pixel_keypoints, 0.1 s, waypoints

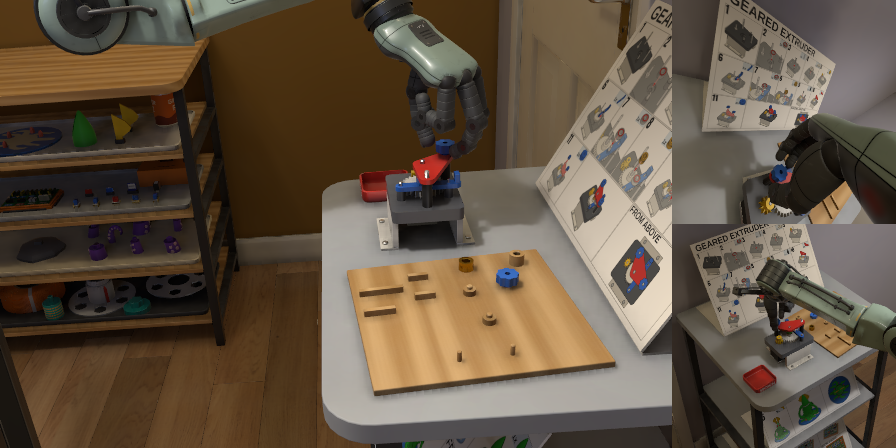R 143 -112 993, 8 89 46, 72 27 -64, 35, tips 20 29 148, 31 83 150, 8 83 149, -13 48 80. Camera 483, -7 -89 -45

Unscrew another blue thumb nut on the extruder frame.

R607237502602363504612380498t500505501i500494500m500495501r500500500
